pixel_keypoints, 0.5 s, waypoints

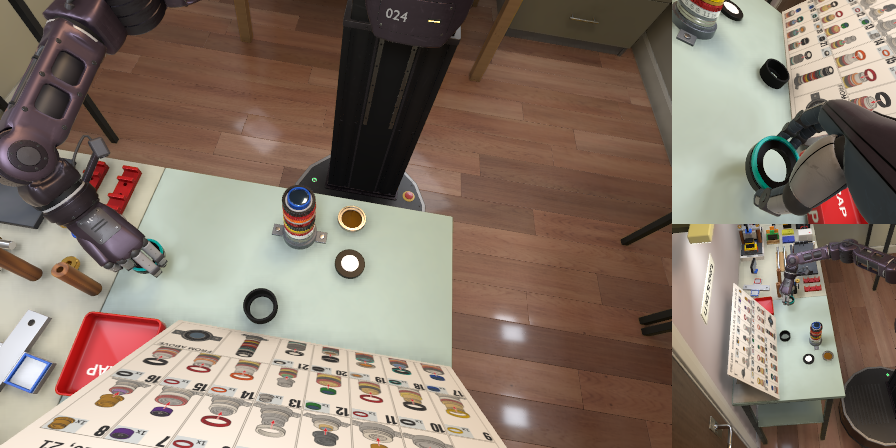R -302 48 572, -8 45 89, 80 56 -22, 48, tips 13 10 104, 20 70 105, 5 70 105, -8 34 49, -18 34 44. Base. Camera 621, 8 -45 -89

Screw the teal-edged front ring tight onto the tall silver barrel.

R334415390343489393380486430t500518497i499489499m500491498r500501499l500501499
